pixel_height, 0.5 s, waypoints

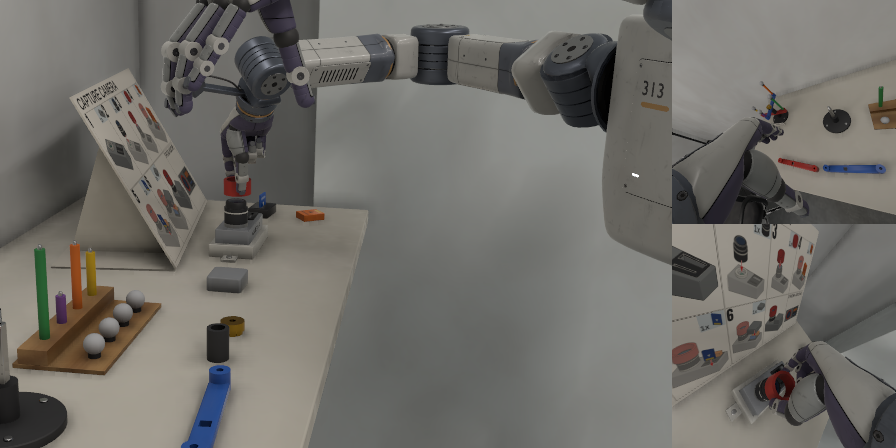R -151 328 1398, 1 100 0, -36 1 93, 23, tips 15 21 124, 15 72 125, 6 45 63, -10 42 56, -22 42 51. L -77 101 757, 0 100 0, 90 0 44, 96, tips 15 12 123, 21 -106 124, 4 -106 125, -13 -107 122, -28 -104 102. Camera 447, 1 27 96, 100 -4 0

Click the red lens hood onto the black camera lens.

R235182117501501500485t503539485i506461484m500500500r500500500l500500500 L242095346
